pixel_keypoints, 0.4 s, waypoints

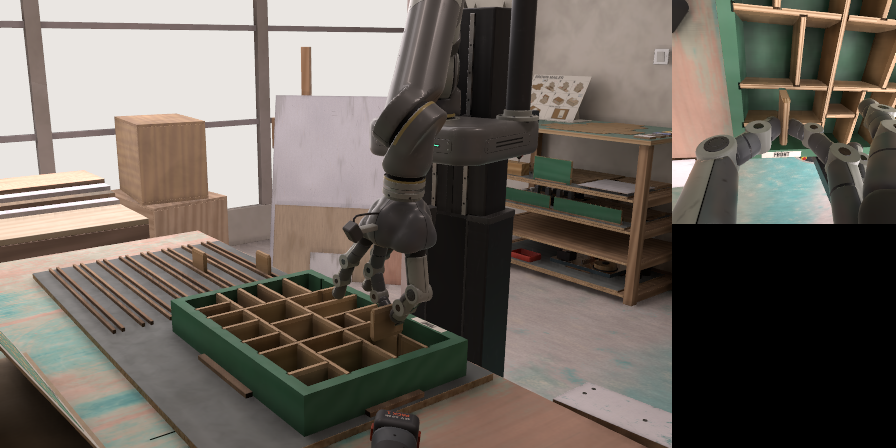R 85 125 1050, -6 94 33, -58 -30 75, 2, tips 0 -14 175, 30 95 176, 0 11 177, -30 95 176. Base. Camera 502, 0 -97 -25

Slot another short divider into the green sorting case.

R562521502558635504551629501t500524487i500500500m500461476r500500500 B500500500
